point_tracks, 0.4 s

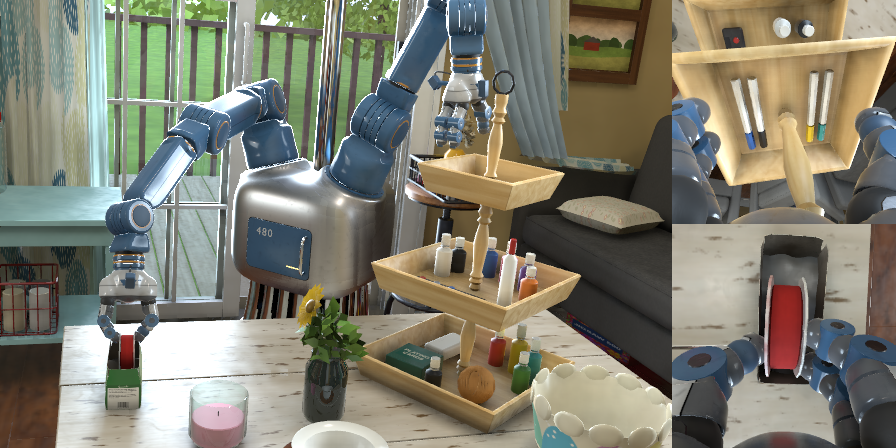R -396 204 1491, 2 99 -15, -97 -2 -24, 22, tips 0 -23 116, 15 22 118, -15 22 118. L 258 -185 1551, 5 95 31, 66 -26 70, 104, tips 0 64 116, 15 -62 118, -15 -63 117. Camera 743, 8 -96 -27
0: (127.9, 267.2, 1.509)
1: (138.1, 330.0, 1.496)
2: (115.1, 330.3, 1.486)
3: (0.000, -0.023, 0.116)
4: (0.015, 0.022, 0.118)
5: (-0.015, 0.022, 0.118)
10: (465.4, 68.2, 1.514)
11: (482.0, 124.0, 1.595)
12: (447.8, 135.4, 1.507)
13: (0.000, 0.064, 0.116)
14: (0.015, -0.062, 0.118)
15: (-0.015, -0.063, 0.117)

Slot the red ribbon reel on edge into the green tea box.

0: (127.8, 269.6, 1.510)
1: (134.0, 332.4, 1.495)
2: (119.1, 332.7, 1.488)
3: (0.000, -0.012, 0.112)
4: (0.014, 0.012, 0.113)
5: (-0.015, 0.013, 0.114)
10: (465.4, 68.2, 1.514)
11: (482.0, 124.0, 1.595)
12: (447.7, 135.4, 1.507)
14: (0.016, -0.062, 0.118)
